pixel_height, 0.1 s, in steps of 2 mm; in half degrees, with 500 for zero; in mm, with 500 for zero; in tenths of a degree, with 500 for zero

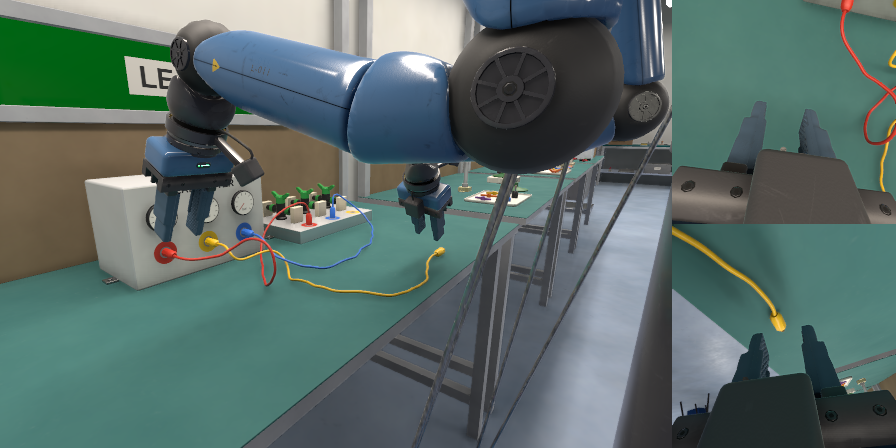R 200 205 750, 27 84 47, -71 -15 68, 34. L -215 124 479, -35 90 25, 62 3 78, 34. Base. Camera 1078, 0 25 97, 100 1 0

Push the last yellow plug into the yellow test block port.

R432231433498495486500 L179225477 B500500500
